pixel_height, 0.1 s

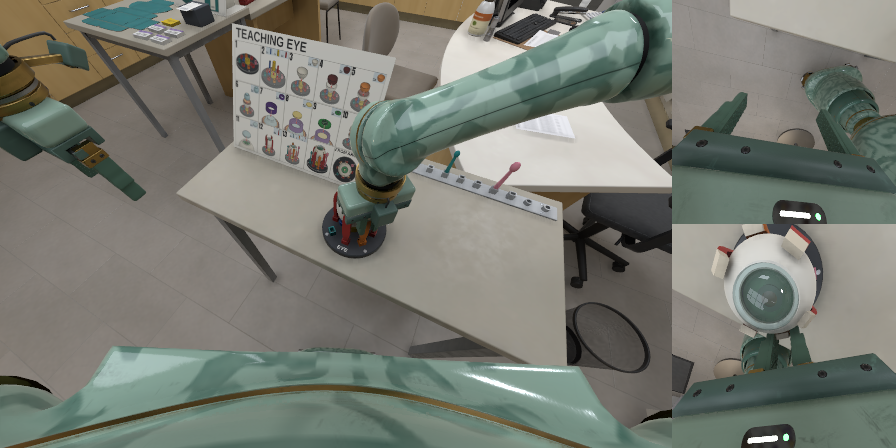R 62 378 224, 0 100 2, 95 -1 32, 17. L -348 260 239, 0 100 -1, 89 -1 -45, 96. Base. Camera 480, 0 86 52, 100 0 0

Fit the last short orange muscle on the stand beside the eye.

R366226099500500500510 L110178220 B500500500
